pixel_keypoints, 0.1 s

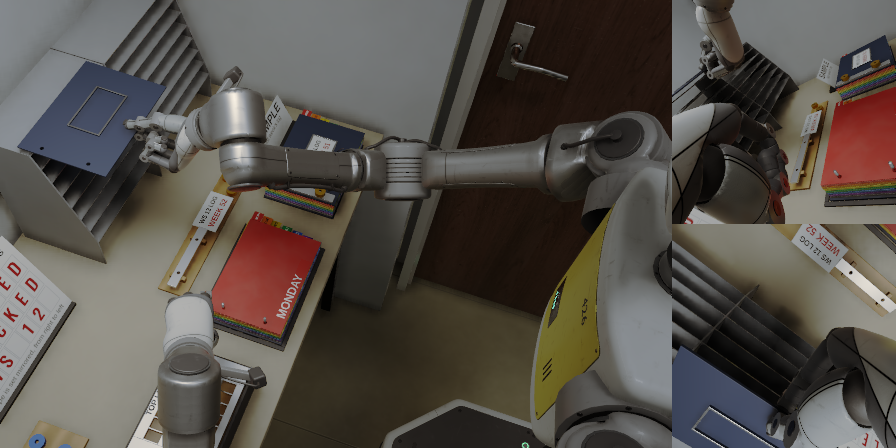R -332 -156 1096, -95 -26 16, -2 58 81, 0, tips 18 45 133, 18 57 135, 7 48 68, -11 47 60. L -208 166 1046, -13 33 94, 18 94 -30, 0, tips 25 -68 94, 24 -58 110, 6 -43 69, -11 -41 63. Base. Camera 1128, 8 -57 -82

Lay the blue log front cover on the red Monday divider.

R395399495327364492329376492t505541476i509458472m500500500r500499500 L361634500t499501507i499508466m500500500r500500500 B500500500
